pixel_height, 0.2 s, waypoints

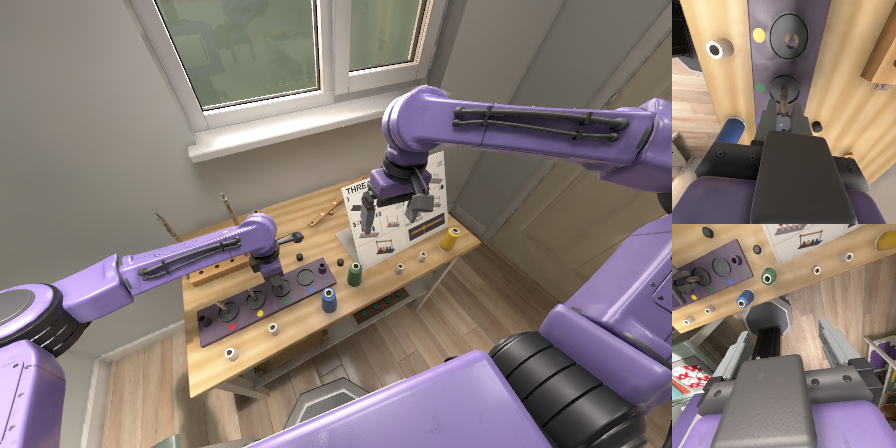R 112 354 317, 0 100 0, 95 0 31, 94. L -174 599 313, 0 100 0, -37 0 93, 22. Base. Camera 698, 0 76 65, 100 0 0

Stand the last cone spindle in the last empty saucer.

R388219344 L272270134500479500500 B500500500
